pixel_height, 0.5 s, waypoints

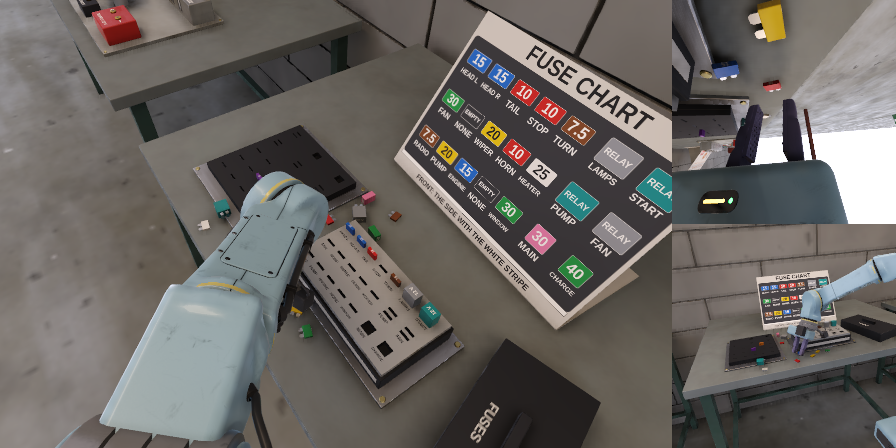R -133 549 358, -42 88 20, -44 -1 -90, 25. Base. Camera 585, 1 78 63, 100 -2 0

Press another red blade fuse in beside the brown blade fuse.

R242272021501502500500 B500500500
